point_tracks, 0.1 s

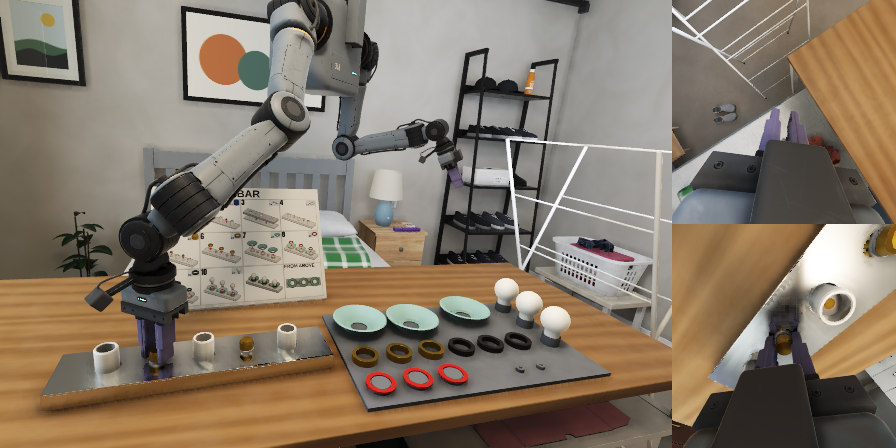R -305 217 649, -7 96 26, 94 15 -30, 24. L 446 -147 1377, 42 89 16, -44 36 -82, 14. Base. Camera 446, 8 -96 -26
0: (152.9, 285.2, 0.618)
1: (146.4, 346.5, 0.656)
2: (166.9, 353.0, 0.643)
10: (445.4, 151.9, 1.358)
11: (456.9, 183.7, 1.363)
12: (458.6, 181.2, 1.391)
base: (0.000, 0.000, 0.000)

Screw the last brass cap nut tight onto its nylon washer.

0: (152.5, 286.0, 0.617)
1: (152.5, 345.9, 0.660)
2: (160.4, 355.3, 0.637)
10: (445.4, 151.9, 1.358)
11: (456.9, 183.7, 1.363)
12: (458.5, 181.2, 1.391)
